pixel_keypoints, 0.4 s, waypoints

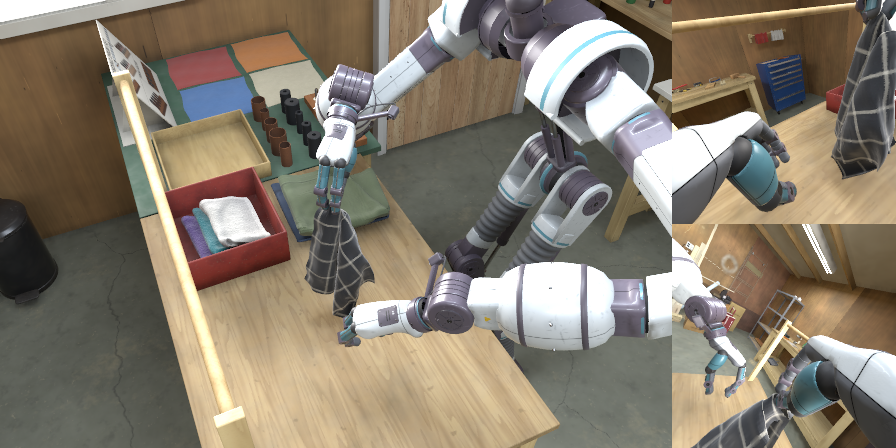R -5 -44 1233, -10 94 33, -30 29 -91, 0, tips 23 51 154, 31 69 155, 5 60 154. L 67 224 1241, -10 44 89, 99 -7 15, 33, tips 21 -31 153, 30 -85 155, 6 -85 154. Base. Camera 1221, -4 -71 -71

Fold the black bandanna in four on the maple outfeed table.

R495337480489424476485427476t501527488i498482492m501492495 L541633500543657500521661500t500500500i500500500m500500500 B500500500
